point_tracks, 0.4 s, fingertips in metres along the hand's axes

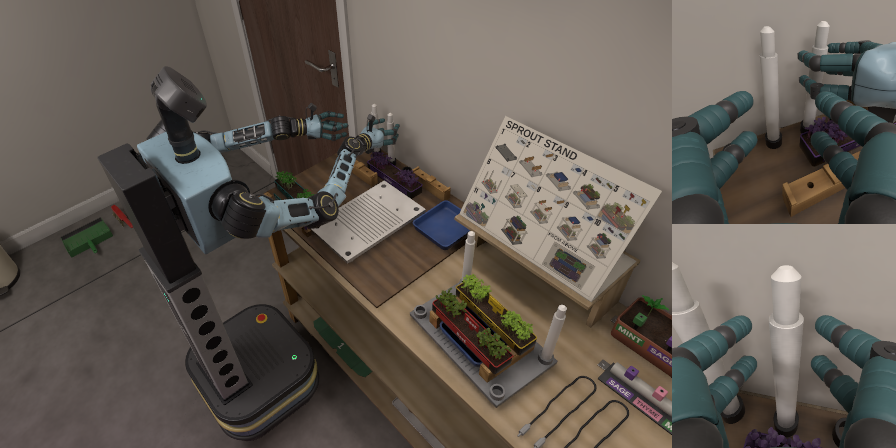R 189 -341 1866, 65 -44 62, 76 40 -51, 47, tips 19 -32 130, 19 31 131, -19 31 131, -19 -31 131. L 21 -356 1882, 97 -9 22, 23 67 -71, 46, tips 19 31 131, 19 -31 131, -19 -31 131, -19 31 131. Base. Camera 1254, -10 -71 -70
0: (367.3, 138.8, 1.791)
1: (380.3, 124.7, 1.883)
2: (395.5, 130.4, 1.849)
3 thumb: (0.019, -0.032, 0.130)
4 index: (0.019, 0.031, 0.131)
5 middle: (-0.019, 0.031, 0.131)
6 ring: (-0.019, -0.031, 0.131)
10: (308.0, 125.8, 1.855)
11: (342.9, 129.2, 1.858)
12: (338.6, 119.3, 1.905)
13 thumb: (0.019, 0.031, 0.131)
14 index: (0.019, -0.031, 0.131)
15 middle: (-0.019, -0.031, 0.131)
16 ring: (-0.019, 0.031, 0.131)
base: (0.000, 0.000, 0.000)

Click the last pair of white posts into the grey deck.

0: (367.5, 138.6, 1.792)
1: (381.4, 124.9, 1.882)
2: (394.7, 129.9, 1.852)
3 thumb: (0.019, -0.028, 0.130)
4 index: (0.019, 0.027, 0.131)
5 middle: (-0.019, 0.026, 0.131)
6 ring: (-0.019, -0.026, 0.131)
10: (308.1, 125.8, 1.855)
11: (343.0, 129.2, 1.859)
12: (338.7, 119.3, 1.905)
